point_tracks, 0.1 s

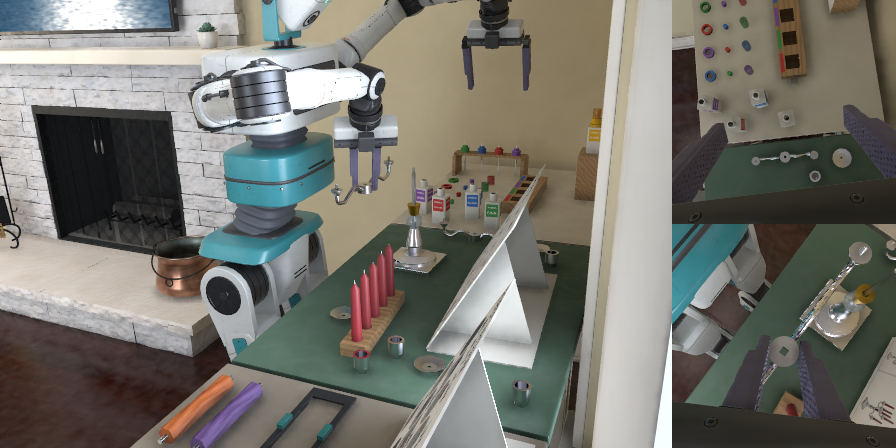R 63 -88 1429, 3 71 70, 100 -4 0, 31. L 414 -358 1667, 21 74 64, 91 10 -41, 128. Base. Camera 1426, -5 -94 -34
0: (364.1, 138.7, 1.345)
1: (352.4, 183.1, 1.429)
2: (375.6, 182.2, 1.429)
10: (494.7, 39.9, 1.590)
11: (526.8, 83.4, 1.637)
12: (468.4, 82.5, 1.698)
base: (0.000, 0.000, 0.000)

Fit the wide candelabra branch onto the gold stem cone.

0: (377.9, 122.5, 1.364)
1: (367.8, 167.1, 1.449)
2: (386.4, 166.3, 1.449)
10: (494.6, 39.9, 1.590)
11: (526.7, 83.4, 1.637)
12: (468.4, 82.6, 1.697)
